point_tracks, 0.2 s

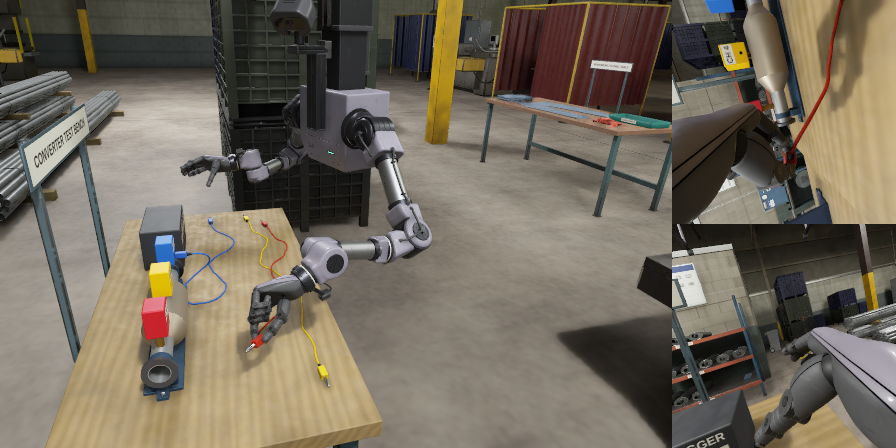R -518 -177 1689, -51 71 -48, -85 -50 17, 96, tips 15 -12 123, 26 105 124, 5 106 125, -16 106 122, -40 102 103. L -159 234 953, -22 79 -58, 96 7 -26, 2, tips 13 -33 124, 21 -57 126, 5 -44 64, -12 -42 56, -28 -39 51. Base. Camera 708, 2 -92 -39
0: (215.9, 154.7, 1.747)
1: (207.8, 182.8, 1.679)
2: (182.9, 167.9, 1.700)
3: (0.015, -0.012, 0.123)
4: (0.026, 0.105, 0.124)
5: (0.005, 0.106, 0.125)
6: (-0.016, 0.106, 0.122)
7: (-0.040, 0.102, 0.103)
10: (275.8, 285.4, 1.022)
11: (264.0, 335.7, 0.950)
12: (254.1, 334.2, 0.955)
13: (0.013, -0.033, 0.124)
14: (0.021, -0.057, 0.126)
15: (0.005, -0.044, 0.064)
16: (-0.012, -0.042, 0.056)
17: (-0.028, -0.039, 0.051)
base: (0.000, 0.000, 0.000)

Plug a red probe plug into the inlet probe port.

0: (215.9, 154.7, 1.748)
1: (207.8, 182.8, 1.679)
2: (182.9, 167.8, 1.700)
10: (273.2, 281.7, 1.024)
11: (255.1, 330.4, 0.952)
12: (247.1, 328.7, 0.960)
13: (0.018, -0.052, 0.118)
14: (0.020, -0.039, 0.118)
17: (-0.027, -0.039, 0.052)
